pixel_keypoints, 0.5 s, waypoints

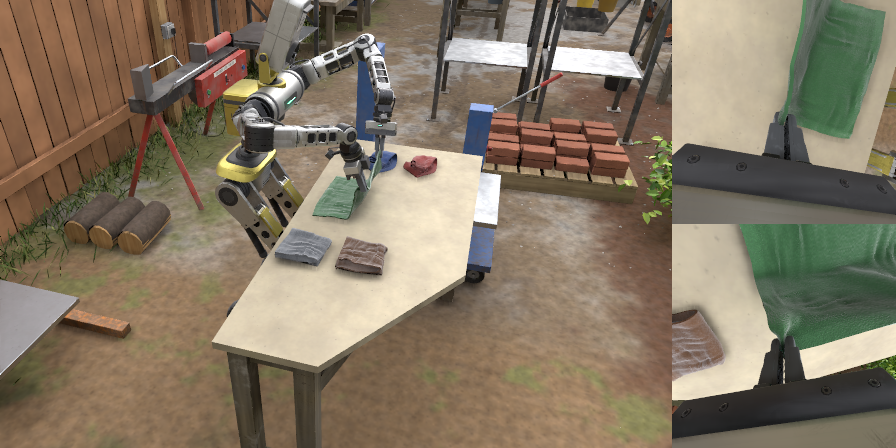R 92 -124 1801, 30 75 59, 22 -66 72, 4. L 159 -258 2005, -7 97 22, -97 -12 23, 3. Base. Camera 1803, 1 -83 -56

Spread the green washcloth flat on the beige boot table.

R533424511541469512541465508 L558369508549416509559418509
